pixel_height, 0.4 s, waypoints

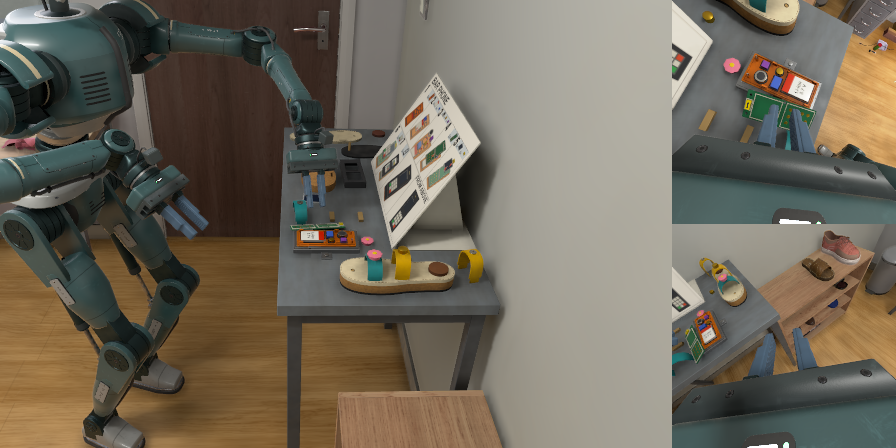R -236 604 894, 74 57 -34, -42 0 -91, 26. L -14 677 1125, 14 80 -58, -97 -1 -26, 17. Base. Camera 749, 3 55 84, 100 -5 0

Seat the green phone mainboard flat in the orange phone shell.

R195226145 L315220028478511494500
